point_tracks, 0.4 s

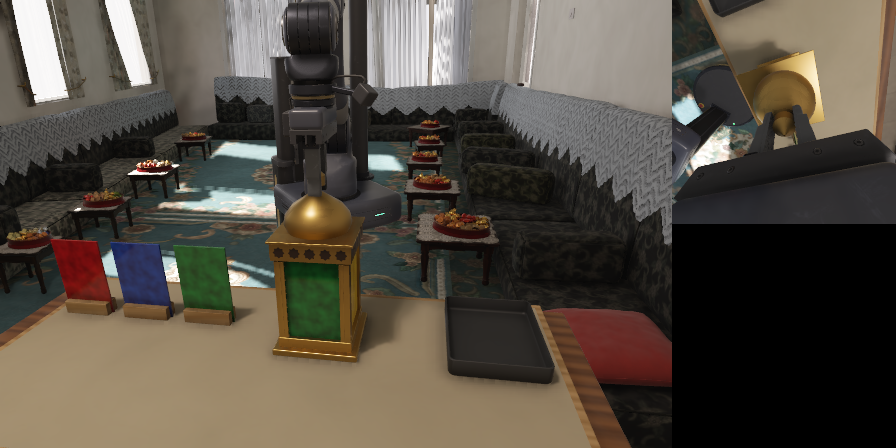R -29 -60 727, 3 94 34, -19 34 -92, 27. Base. Camera 474, -3 -94 -34
0: (312.8, 104.9, 0.687)
1: (319.8, 180.4, 0.749)
2: (313.0, 188.3, 0.705)
base: (0.000, 0.000, 0.000)

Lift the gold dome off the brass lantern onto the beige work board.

0: (311.5, 79.7, 0.676)
1: (316.9, 160.2, 0.726)
2: (313.9, 163.0, 0.707)
